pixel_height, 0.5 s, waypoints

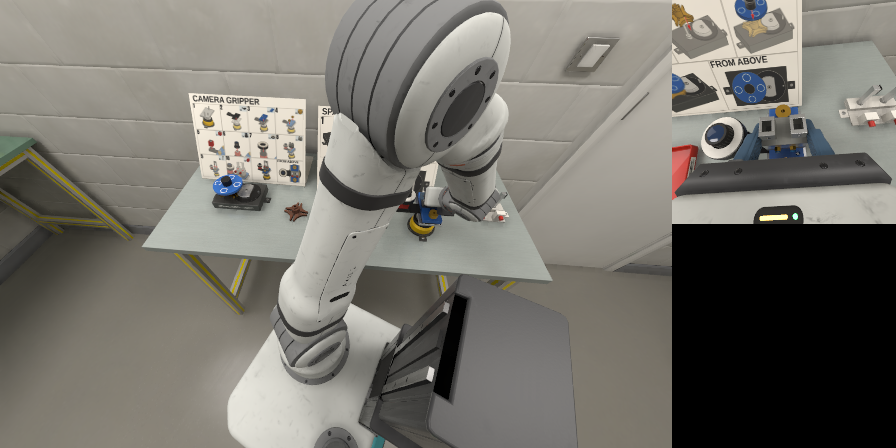R 287 490 486, 7 69 72, 100 0 -9, 56. Base. Head -62 52. Camera 632, 0 79 62, 100 0 0

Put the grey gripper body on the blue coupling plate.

R433197135500499499490 B500500500 E502500
